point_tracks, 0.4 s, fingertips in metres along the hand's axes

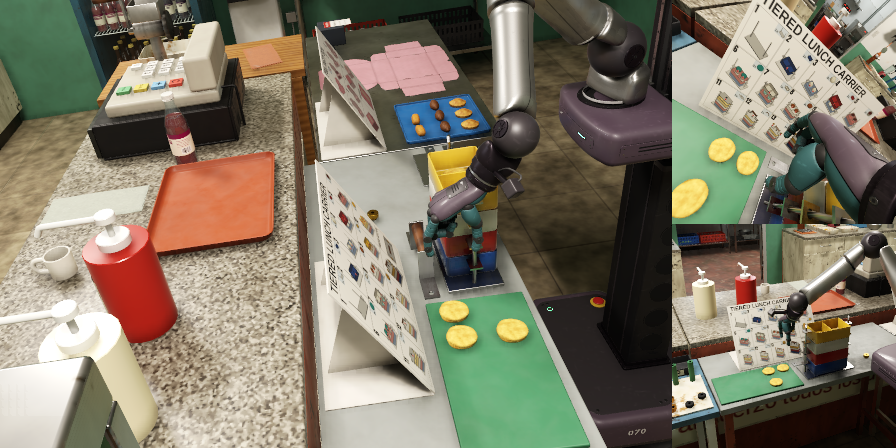R 213 44 1139, 14 81 56, -99 12 7, 46, tips 15 5 124, 15 88 125, 6 43 74, -10 41 66, -21 39 60. Base. Camera 872, -13 -82 -56
0: (449.0, 191.7, 1.072)
1: (469.5, 244.8, 1.137)
2: (433.5, 249.0, 1.142)
3 thumb: (0.015, 0.005, 0.124)
4 index: (0.015, 0.088, 0.125)
5 middle: (0.006, 0.043, 0.074)
6 ring: (-0.010, 0.041, 0.066)
7 little: (-0.021, 0.039, 0.060)
base: (0.000, 0.000, 0.000)

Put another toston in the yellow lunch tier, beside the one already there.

0: (450.9, 241.1, 1.122)
1: (470.1, 289.7, 1.186)
2: (435.6, 293.1, 1.192)
7 little: (-0.022, 0.039, 0.059)
